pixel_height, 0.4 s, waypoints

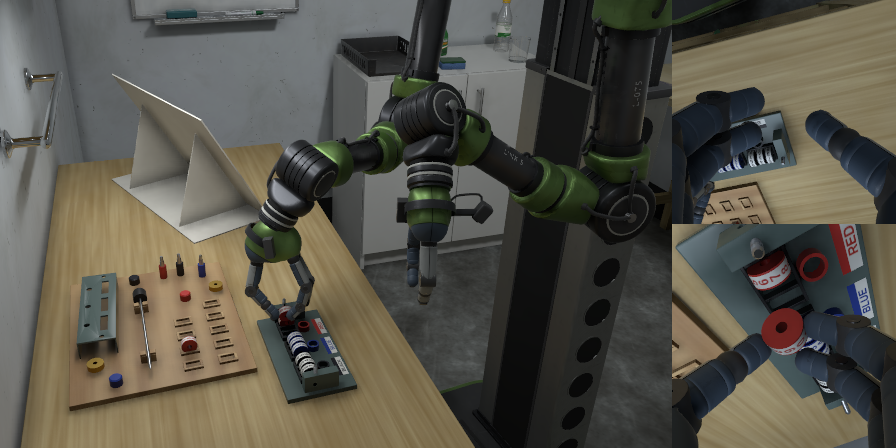R -80 645 917, 14 96 -25, 99 -15 -3, 16, tips 0 -16 145, 12 19 146, -12 14 145. L 126 520 802, 0 100 0, -3 0 -100, 25, tips 0 22 145, 12 -20 146, -12 -21 147. Base. Camera 710, 0 47 88, 100 -1 0

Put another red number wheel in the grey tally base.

R287309065502500500486t500501500i500495499m500502501 L421284190500500500501t500500500i500500500m500500500 B500500500
